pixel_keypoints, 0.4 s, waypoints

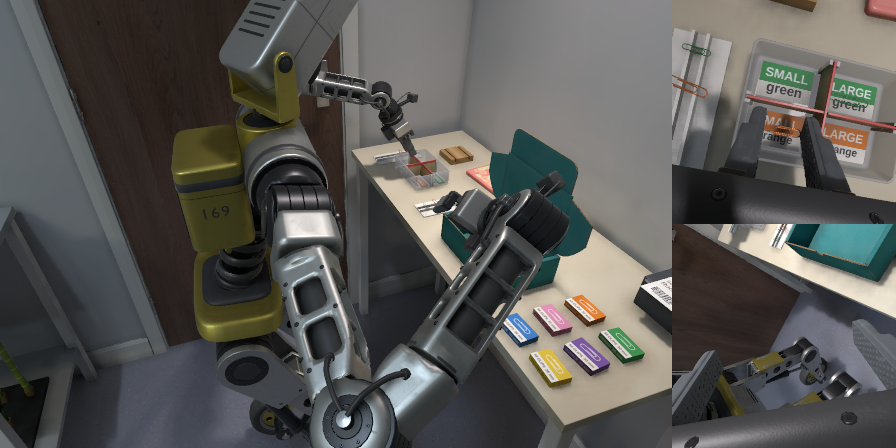R 212 8 727, -3 4 100, 81 59 0, 110. L 225 -228 1421, 48 62 62, 31 54 -78, 30. Base. Camera 720, -4 -82 -58

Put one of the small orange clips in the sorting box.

R662502500 L556352508575400510570392505 B500500500
